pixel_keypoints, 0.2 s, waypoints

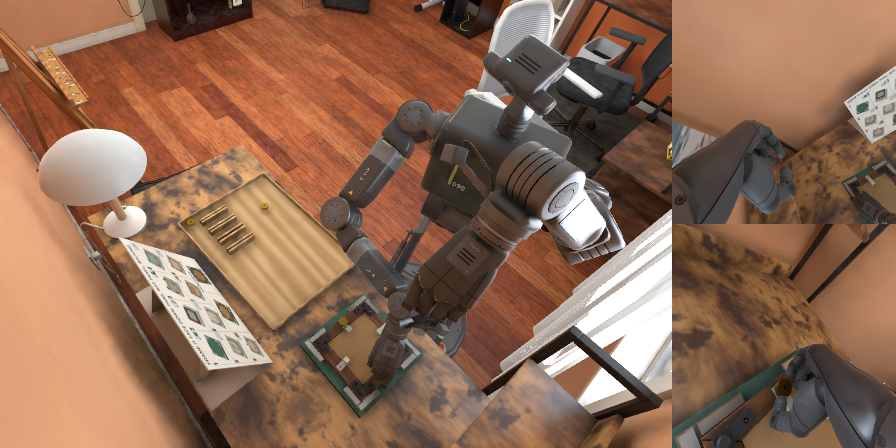R 132 389 1085, -8 58 81, -35 74 -57, 17, tips 16 25 107, 17 69 108, 7 44 74, -10 41 63, -22 39 59. L 130 107 586, -8 59 80, 75 -50 44, 6, tips 17 -32 106, 18 -62 108, 6 -43 74, -10 -41 66, -22 -39 59. Base. Camera 1145, 8 -59 -81

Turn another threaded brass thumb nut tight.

R557694499547708497549725501t499499500i500500500m500500500r500500502l500500501 L614543500593602498584616502t500500501i500500500m500500500r500500500l500500500 B500500500
